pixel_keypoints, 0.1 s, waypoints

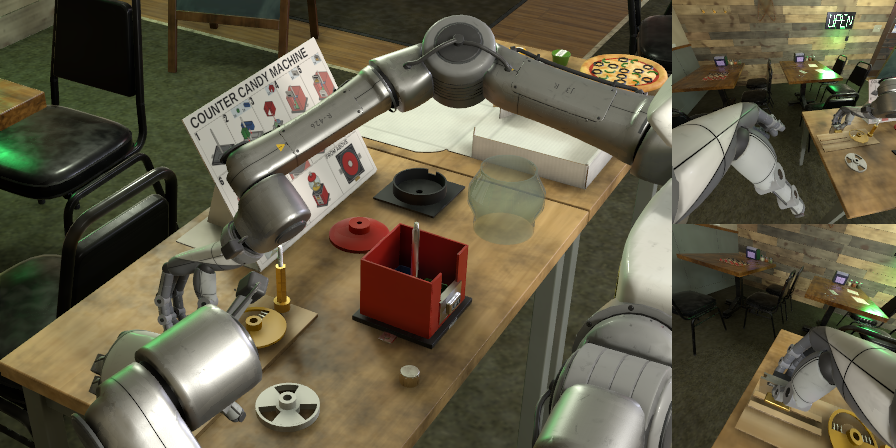R -222 149 1527, -20 95 23, -86 -28 43, 15, tips 16 34 134, 25 65 135, 6 66 135, -11 66 132. L -152 161 1049, 22 44 87, 91 22 -34, 104, tips 9 10 133, 25 -112 135, 6 -113 135, -11 -113 131. Base. Camera 1092, 0 -84 -54

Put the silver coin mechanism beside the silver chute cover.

R369515497361637500350630496t502527490i498485495m500494498r500496499 L299680500401767500293716500t500500500m500500500 B500501500
